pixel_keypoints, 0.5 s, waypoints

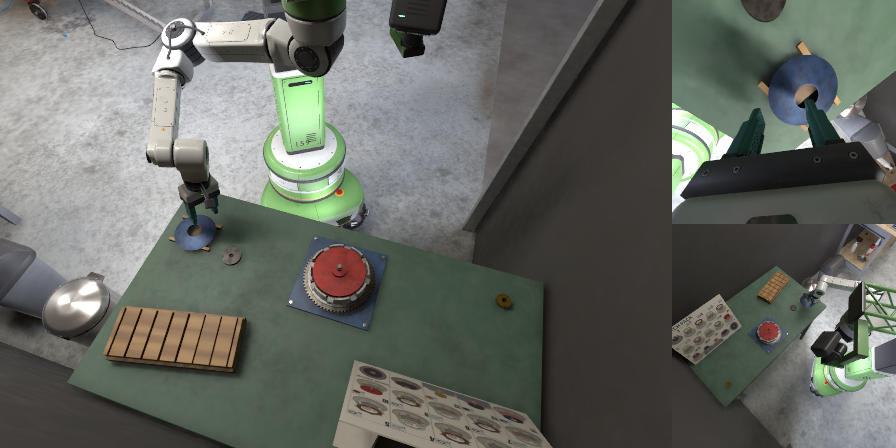R -388 -31 1065, -16 62 77, -71 46 -52, 57. Base. Camera 970, 1 -51 -86

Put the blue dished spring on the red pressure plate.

R364456536 B500500500
